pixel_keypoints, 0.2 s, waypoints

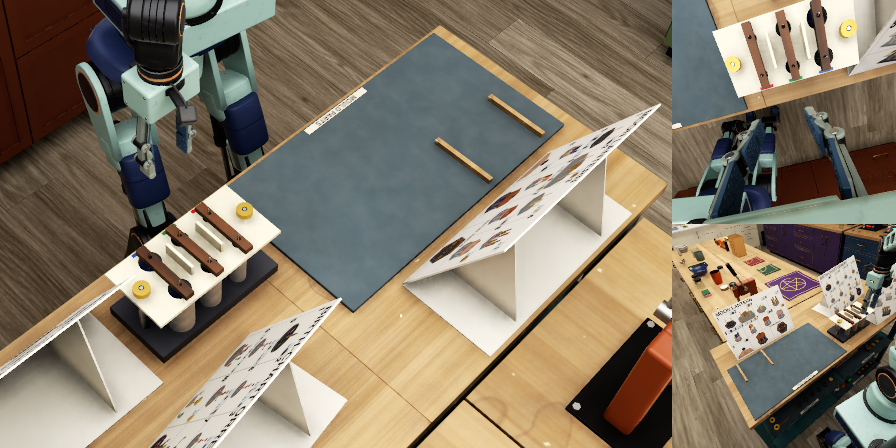R -259 -109 1653, -8 58 81, -69 55 -47, 60. Base. Camera 1539, 9 -58 -81

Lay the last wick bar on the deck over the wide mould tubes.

done
